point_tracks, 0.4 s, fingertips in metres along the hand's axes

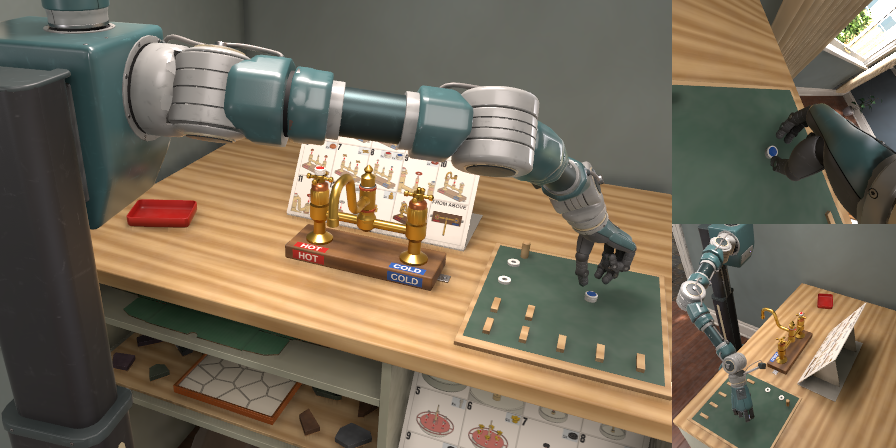R 468 95 1158, -2 90 44, 92 -15 35, 27, tips 15 25 125, 24 67 125, 6 68 125, -10 40 65, -22 39 59. Base. Camera 1512, 2 -89 -45
0: (606.5, 215.6, 1.106)
1: (582.7, 277.8, 1.150)
2: (603.1, 273.1, 1.166)
3 thumb: (0.015, 0.025, 0.125)
4 index: (0.024, 0.067, 0.125)
5 middle: (0.006, 0.068, 0.125)
6 ring: (-0.010, 0.040, 0.065)
7 little: (-0.022, 0.039, 0.059)
base: (0.000, 0.000, 0.000)

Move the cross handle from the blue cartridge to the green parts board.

0: (607.8, 210.9, 1.101)
1: (583.8, 273.5, 1.146)
2: (604.3, 268.8, 1.162)
3 thumb: (0.015, 0.025, 0.124)
5 middle: (0.006, 0.068, 0.126)
6 ring: (-0.010, 0.040, 0.066)
7 little: (-0.021, 0.039, 0.059)
